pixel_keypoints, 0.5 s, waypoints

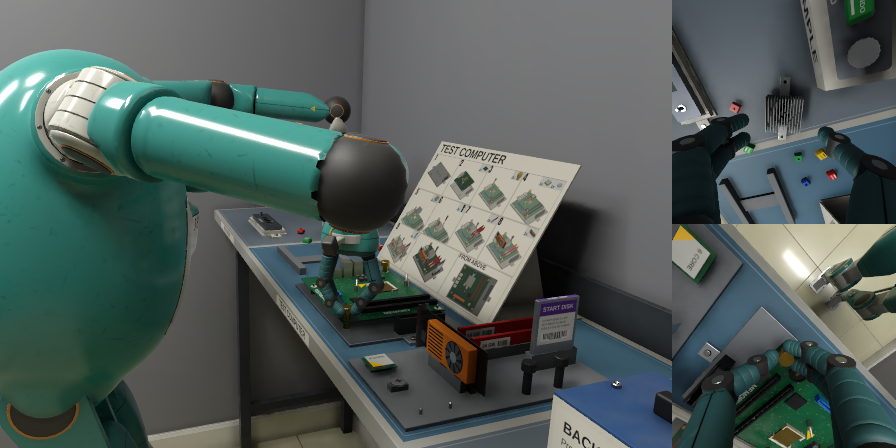R 19 129 889, -3 97 23, -92 -11 37, 7, tips 0 -13 144, 12 7 146, -12 13 146. L -6 -58 1481, -3 97 24, 100 3 2, 75, tips 0 47 145, 12 -46 146, -12 -46 147. Base. Camera 1223, 2 -97 -23

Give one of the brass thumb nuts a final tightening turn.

R513509503521618514501621490t500497499i500503499m500503500 L498397500517466500478465500t500500500i500501500m500500500 B500500500
